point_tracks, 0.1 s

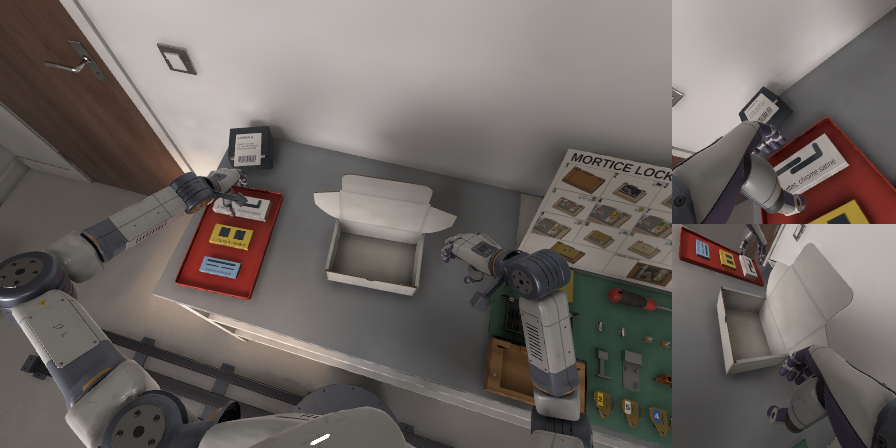R 274 99 830, 3 44 90, -55 -74 38, 47, tips 15 16 124, 21 78 125, 4 77 125, -13 78 122, -27 80 109. L -272 -72 1024, 4 43 90, -22 88 -42, 79, tips 15 0 124, 21 -94 125, 4 -94 125, -12 -94 121, -28 -95 107. Base. Camera 946, -4 -44 -90
0: (473.6, 246.8, 0.722)
1: (467.6, 279.1, 0.817)
2: (447.6, 255.6, 0.843)
3: (0.015, 0.016, 0.124)
4: (0.021, 0.078, 0.125)
5: (0.004, 0.077, 0.125)
6: (-0.013, 0.078, 0.122)
7: (-0.027, 0.080, 0.109)
10: (223.2, 172.8, 0.916)
11: (230.6, 212.5, 1.003)
12: (242.3, 182.1, 1.044)
13: (0.015, 0.000, 0.124)
14: (0.021, -0.094, 0.125)
15: (0.004, -0.094, 0.125)
16: (-0.012, -0.094, 0.121)
17: (-0.028, -0.095, 0.107)
base: (0.000, 0.000, 0.000)

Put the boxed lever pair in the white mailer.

0: (473.6, 246.9, 0.722)
1: (467.7, 279.2, 0.817)
2: (447.5, 255.6, 0.842)
3: (0.015, 0.015, 0.124)
6: (-0.013, 0.079, 0.122)
10: (226.5, 178.8, 0.940)
11: (233.7, 216.4, 1.028)
12: (244.6, 187.8, 1.067)
13: (0.015, -0.003, 0.124)
14: (0.021, -0.092, 0.125)
15: (0.004, -0.092, 0.125)
16: (-0.012, -0.092, 0.121)
17: (-0.028, -0.094, 0.108)
